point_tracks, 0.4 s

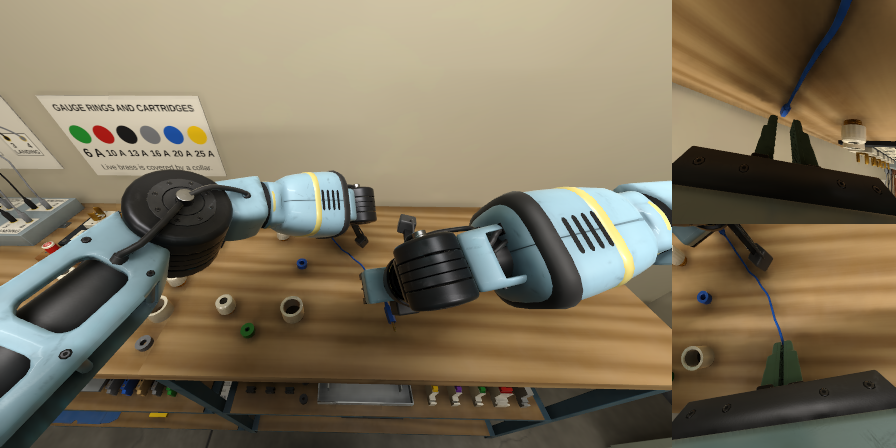R 90 124 442, -7 35 93, 99 -10 11, 2. L -35 -16 663, -39 10 92, -85 35 -40, 19. Base. Head 0 42. Camera 472, 0 -74 -67
0: (403.5, 280.3, 0.330)
1: (376.2, 288.3, 0.441)
2: (387.4, 286.8, 0.444)
10: (340.0, 211.7, 0.553)
11: (317.0, 220.0, 0.655)
12: (328.9, 215.3, 0.671)
base: (0.000, 0.000, 0.000)
head: (0.001, 0.732)

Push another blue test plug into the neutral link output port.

0: (403.5, 280.2, 0.330)
1: (376.6, 288.2, 0.441)
2: (386.9, 286.8, 0.444)
10: (335.0, 214.9, 0.581)
11: (314.1, 222.1, 0.684)
12: (325.6, 217.7, 0.700)
head: (0.000, 0.732)
